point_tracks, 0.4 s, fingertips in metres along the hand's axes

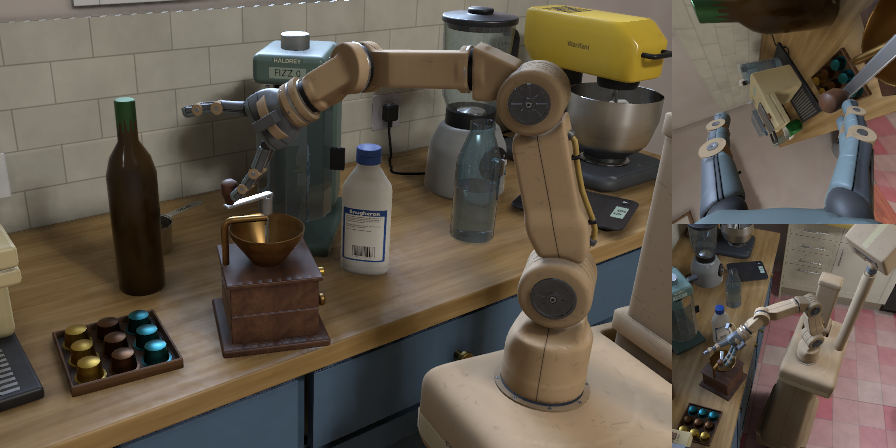R -160 -97 981, -82 41 40, 51 85 17, 106, tips 0 -64 122, 10 64 123, -10 63 123. Camera 611, 2 -91 -41
0: (286.8, 108.4, 0.934)
1: (190.4, 109.9, 0.971)
2: (240.4, 191.0, 0.992)
3 thumb: (0.000, -0.064, 0.122)
4 index: (0.010, 0.064, 0.123)
5 middle: (-0.010, 0.063, 0.123)

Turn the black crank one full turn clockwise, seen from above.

0: (261.4, 99.6, 0.973)
1: (169.5, 100.6, 1.010)
2: (217.5, 179.2, 1.031)
4 index: (0.010, 0.062, 0.123)
